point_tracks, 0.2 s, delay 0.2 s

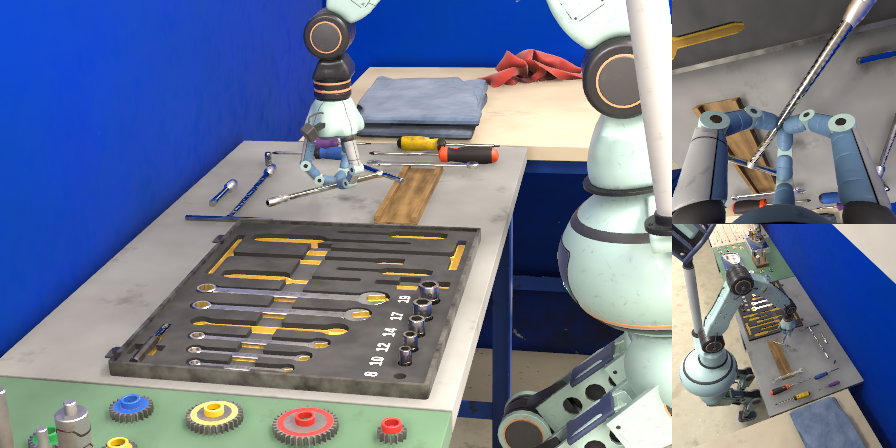R 2 -62 1828, 4 94 35, -57 -26 78, 5, tips 0 -15 132, 6 5 133, -6 5 132. Base. Camera 1423, -5 -94 -34
0: (332.7, 113.7, 1.787)
1: (340.4, 186.8, 1.819)
2: (331.7, 183.3, 1.838)
3: (0.000, -0.015, 0.132)
4: (0.006, 0.005, 0.133)
5: (-0.006, 0.005, 0.132)
base: (0.000, 0.000, 0.000)

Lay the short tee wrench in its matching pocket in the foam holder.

0: (366.1, 130.5, 1.685)
1: (369.9, 207.9, 1.717)
2: (367.5, 203.8, 1.735)
3: (0.000, -0.010, 0.129)
4: (-0.001, -0.001, 0.127)
5: (0.000, 0.001, 0.127)
